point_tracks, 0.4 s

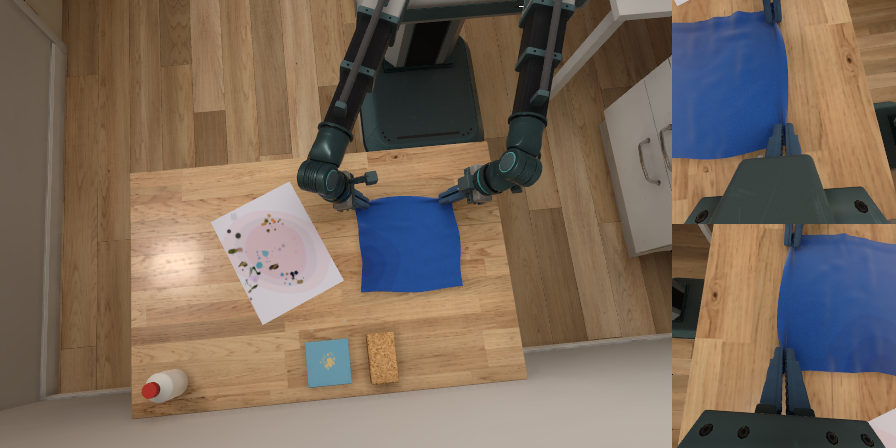R 68 -51 1193, 44 17 88, 5 97 -22, 4. L 263 -62 1196, -44 21 87, -5 -98 21, 4. Camera 1172, 0 -21 -98
0: (342.1, 190.4, 1.087)
1: (362.8, 197.2, 1.196)
2: (363.4, 206.7, 1.191)
10: (477.6, 183.4, 1.091)
11: (442.9, 192.7, 1.198)
12: (443.9, 202.1, 1.193)

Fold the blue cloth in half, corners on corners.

0: (342.1, 191.5, 1.088)
1: (362.7, 198.5, 1.196)
2: (363.3, 207.5, 1.191)
10: (477.4, 184.3, 1.091)
11: (442.9, 193.8, 1.198)
12: (443.8, 202.6, 1.193)
